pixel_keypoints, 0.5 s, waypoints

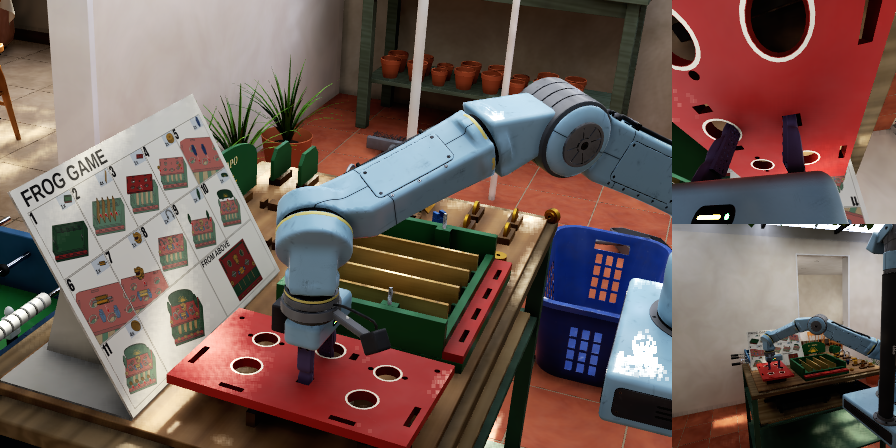R -34 181 1183, -5 91 42, -40 37 -84, 49. Camera 730, 5 -91 -42

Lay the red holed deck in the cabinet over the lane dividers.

R494484542507604531472626549
